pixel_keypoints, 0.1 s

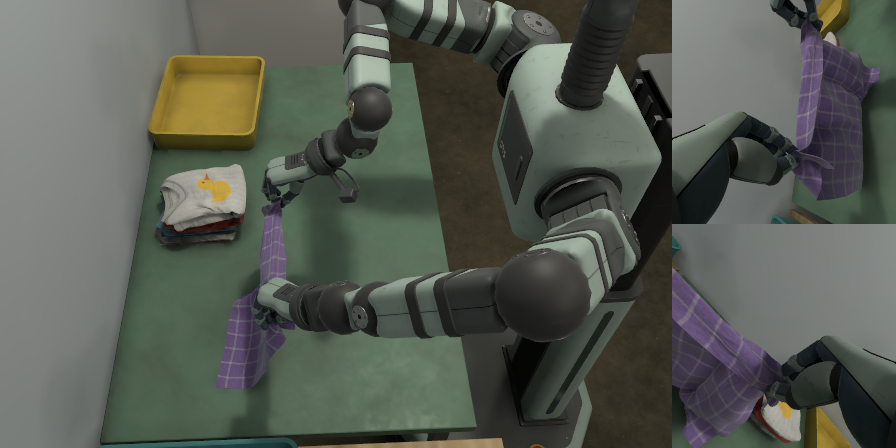R -105 -39 1191, -26 60 76, -97 -14 -22, 0, tips 12 31 105, 18 41 105, 4 41 106, -10 38 102. L -95 147 1045, -26 60 76, 71 65 -27, 0, tips 14 -37 103, 18 -47 106, 4 -44 104, -10 -39 102. Base. Camera 1920, -1 -62 -79

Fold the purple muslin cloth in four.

R463408512457475512446474512t505533482i497480489m500490494r500500500 L465586514456655513448642514t503475485i499520491m500507496r500500500 B500500500
